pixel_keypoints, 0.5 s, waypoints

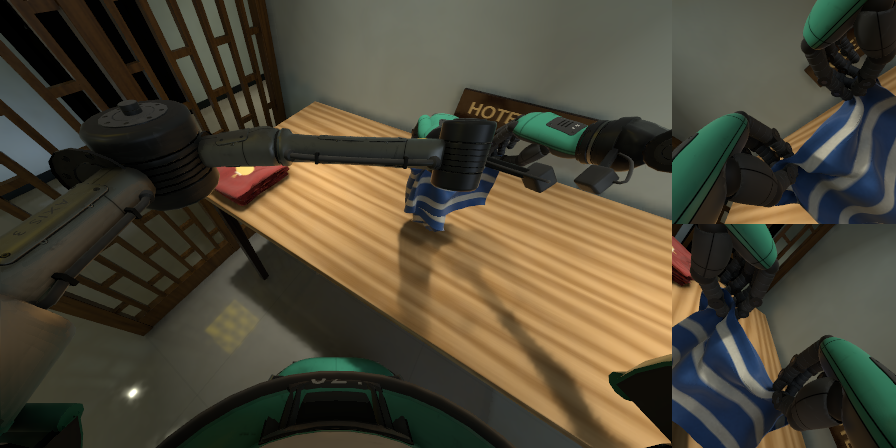R 320 -131 456, -10 21 97, -50 -85 13, 0, tips 16 45 122, 20 59 126, 5 53 123, -13 51 122, -28 53 110. L 191 -128 449, 3 19 98, -34 93 -17, 0, tips 20 -46 121, 24 -60 126, 4 -55 124, -12 -52 122, -28 -53 109. Base. Head 0 48. Camera 1326, 0 -60 -80

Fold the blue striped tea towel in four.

R717345501t502522489i500481492m500495498r500500500l500500500 L624346500t499479489i497519492m500506497r500500500l500500500 B500500500
